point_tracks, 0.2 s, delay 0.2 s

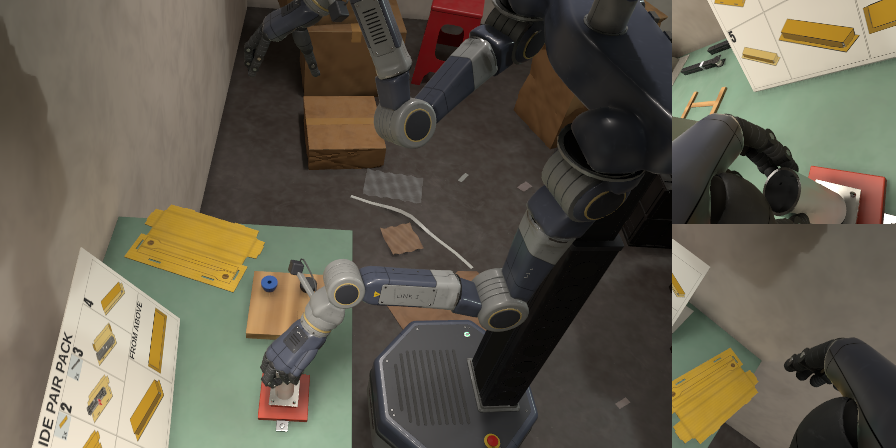R -97 -286 1120, -7 66 75, -100 0 -9, 96, tips 15 -12 123, 21 106 124, 4 106 125, -13 107 122, -28 104 102. L -97 281 1152, -6 66 75, 77 -44 45, 30, tips 15 -24 124, 24 -69 126, 6 -68 124, -10 -41 58, -21 -40 53. Base. Camera 1173, 7 -66 -75
0: (282.8, 9.4, 1.030)
1: (313.8, 69.8, 1.125)
2: (251.3, 68.4, 1.114)
3: (0.015, -0.012, 0.123)
4: (0.021, 0.106, 0.124)
5: (0.004, 0.106, 0.125)
6: (-0.013, 0.107, 0.122)
7: (-0.028, 0.104, 0.102)
10: (284.4, 337.0, 1.063)
11: (294.9, 362.5, 1.164)
12: (273.7, 376.9, 1.141)
13: (0.015, -0.024, 0.124)
14: (0.024, -0.069, 0.126)
15: (0.006, -0.068, 0.124)
16: (-0.010, -0.041, 0.058)
17: (-0.021, -0.040, 0.053)
base: (0.000, 0.000, 0.000)

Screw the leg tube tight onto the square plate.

0: (282.7, 9.6, 1.030)
1: (313.7, 70.0, 1.125)
2: (251.2, 68.6, 1.114)
10: (284.2, 337.5, 1.063)
11: (293.1, 370.8, 1.153)
12: (274.8, 368.5, 1.153)
13: (0.016, -0.037, 0.121)
14: (0.023, -0.060, 0.123)
15: (0.006, -0.064, 0.123)
16: (-0.010, -0.042, 0.056)
17: (-0.021, -0.041, 0.051)
